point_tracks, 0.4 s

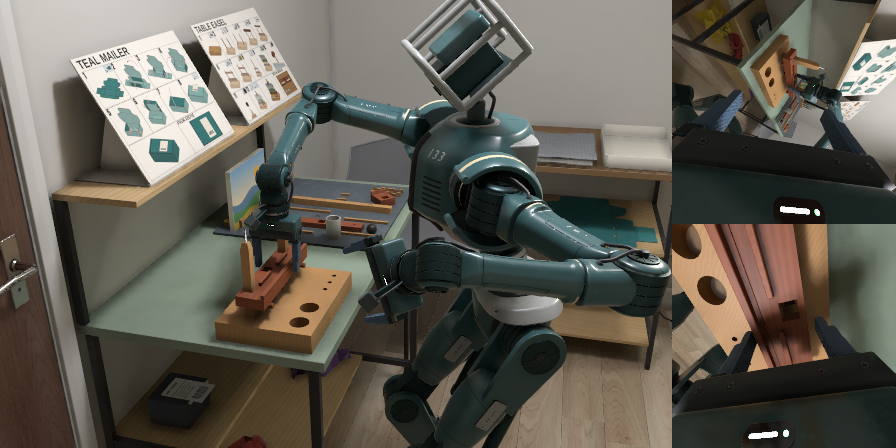R -135 91 1639, 1 92 39, -95 -11 29, 82. L 43 100 1194, -49 19 85, -30 -95 4, 110. Base. Camera 835, -3 -92 -39
0: (273.9, 214.3, 1.593)
1: (297.0, 265.4, 1.625)
2: (256.0, 259.8, 1.654)
10: (401.8, 273.8, 1.092)
11: (349.3, 245.8, 1.196)
12: (372.6, 320.1, 1.192)
base: (0.000, 0.000, 0.000)

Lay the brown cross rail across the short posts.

0: (279.6, 197.4, 1.571)
1: (302.9, 249.5, 1.604)
2: (261.3, 244.2, 1.633)
10: (402.0, 273.7, 1.092)
11: (349.5, 245.7, 1.196)
12: (372.6, 320.0, 1.191)
